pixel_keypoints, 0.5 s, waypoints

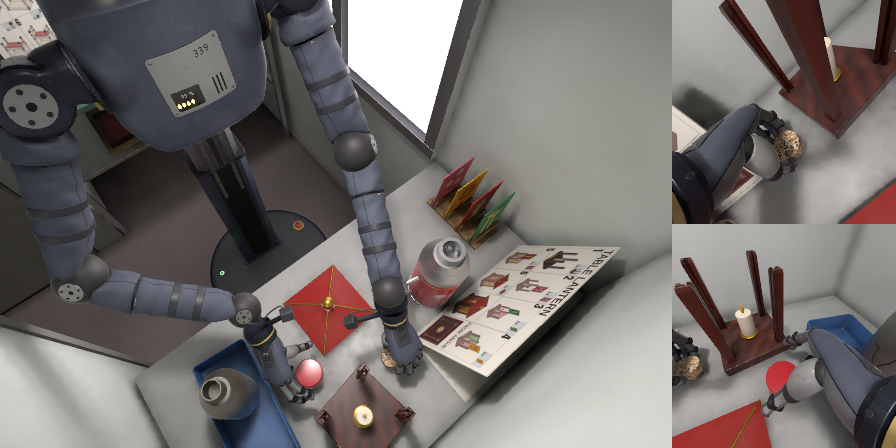R -65 340 926, 60 35 72, 1 89 -45, 96, tips 15 -11 123, 23 104 125, 6 105 126, -10 40 66, -22 39 60. L 137 325 977, -5 48 87, -45 -79 41, 39, tips 15 -21 124, 21 -76 125, 4 -74 125, -12 -70 122, -27 -73 109. Base. Camera 1064, -2 -45 -89

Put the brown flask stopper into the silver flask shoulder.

R435708500472680498471754502t500501501i500500501m500500500l500500500 L566676471551680471560705477t504462485i499528493m500514496r500503500l500503500 B500500500
